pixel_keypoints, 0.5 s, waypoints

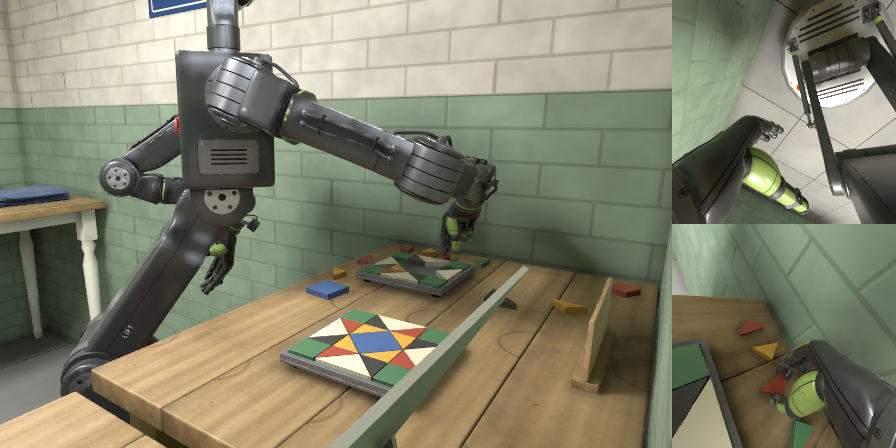R 271 69 1120, -1 98 21, -1 -21 98, 27, tips 15 25 125, 24 67 125, 6 66 126, -10 41 65, -21 39 58. L -355 128 1219, -78 54 -33, -28 -76 -58, 96, tips 15 12 123, 21 -106 124, 4 -106 125, -13 -107 122, -28 -104 102. Base. Camera 1135, 0 -98 -21

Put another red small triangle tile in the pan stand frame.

R617448489615526496612521483t501506499i499498499m500497499r500501497l500501497 L401534500 B500500500
